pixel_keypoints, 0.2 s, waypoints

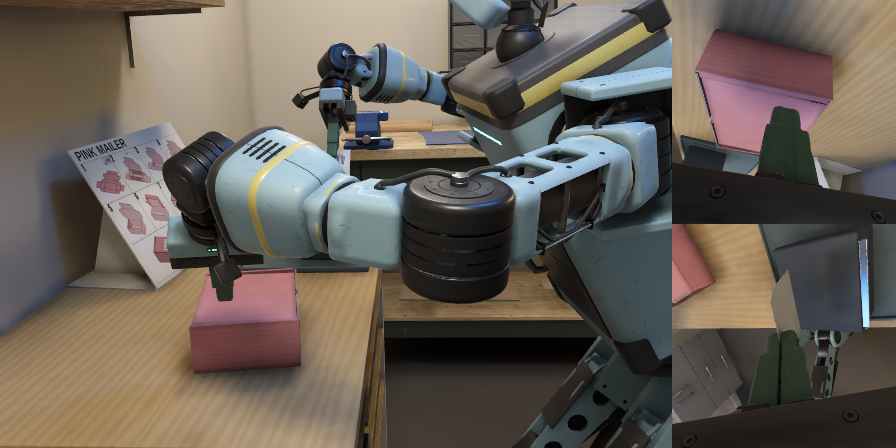R -7 -147 1534, -5 95 -30, 16 31 94, 0. L -146 86 969, -1 69 72, -100 5 -6, 0. Base. Camera 457, -4 -97 -25

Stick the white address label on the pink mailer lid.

R498315500495389498496396502 B500500500
